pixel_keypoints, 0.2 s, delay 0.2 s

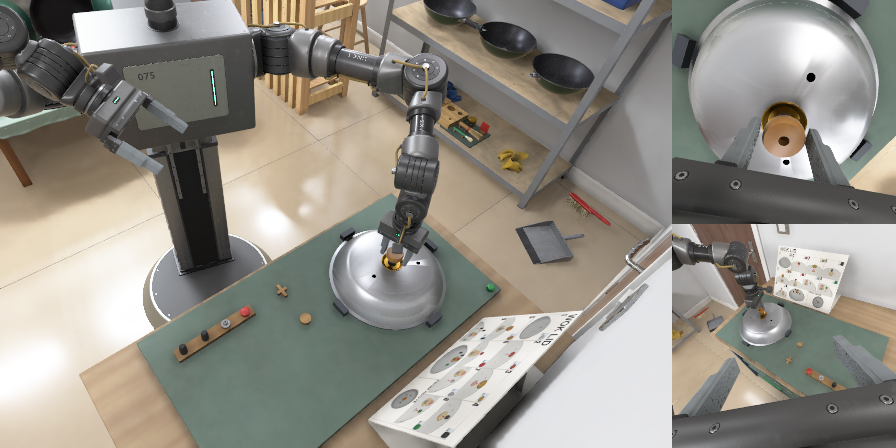R -303 -142 834, 76 51 40, -14 73 -67, 110. L 151 79 1187, -11 63 77, -84 -47 27, 53. Base. Camera 1904, 10 -63 -77

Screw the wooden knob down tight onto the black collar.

R269320500 L568501500544549483570540517 B500500500
